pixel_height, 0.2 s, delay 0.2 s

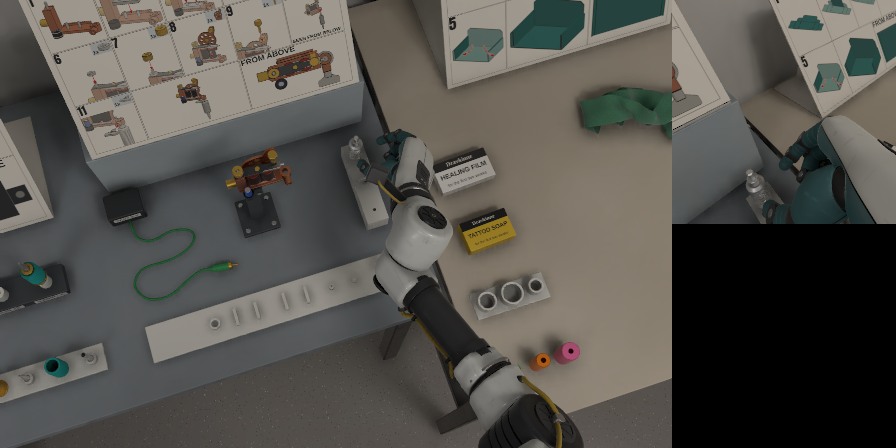R 60 1228 494, -56 71 43, 61 0 80, 20, tips 14 22 125, 15 71 125, 6 43 74, -10 40 66, -21 39 59. Base. Camera 1327, 0 96 29, 100 0 0

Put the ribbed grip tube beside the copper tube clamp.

R360147078500500500501t500500500i500501500m500500500r500500500l500500499 B500500500
